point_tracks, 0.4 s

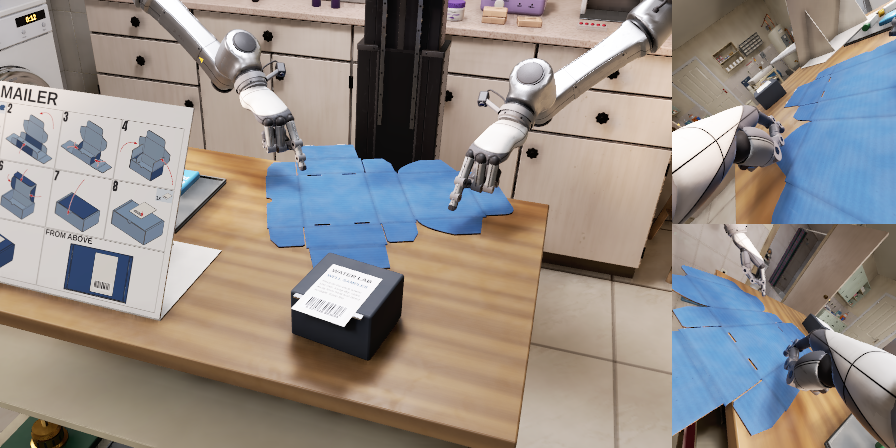R -105 -126 1335, 11 94 34, 50 24 -83, 0, tips 28 89 97, 26 115 134, 5 44 70, -10 43 72. L 247 -44 1210, -15 93 34, 59 -19 78, 0, tips 28 -88 97, 26 -115 134, 5 -44 70, -11 -43 71. Base. Camera 1410, 1 -86 -51
0: (273.5, 98.4, 1.294)
1: (279.7, 158.2, 1.343)
2: (284.1, 159.9, 1.326)
3: (0.028, 0.089, 0.097)
4: (0.026, 0.115, 0.134)
5: (0.005, 0.044, 0.070)
6: (-0.010, 0.043, 0.072)
10: (488.3, 133.0, 1.169)
11: (475.4, 197.3, 1.218)
12: (470.6, 199.2, 1.203)
13: (0.028, -0.088, 0.097)
14: (0.026, -0.115, 0.134)
15: (0.005, -0.044, 0.070)
16: (-0.011, -0.043, 0.071)
base: (0.000, 0.000, 0.000)

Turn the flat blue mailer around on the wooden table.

0: (298.0, 116.8, 1.212)
1: (302.5, 180.2, 1.260)
2: (306.1, 182.5, 1.242)
3: (0.028, 0.091, 0.094)
4: (0.025, 0.114, 0.134)
5: (0.006, 0.043, 0.070)
6: (-0.011, 0.043, 0.072)
10: (498.7, 134.0, 1.176)
11: (485.7, 197.9, 1.225)
12: (481.1, 199.8, 1.210)
13: (0.029, -0.090, 0.094)
14: (0.025, -0.114, 0.134)
15: (0.005, -0.044, 0.069)
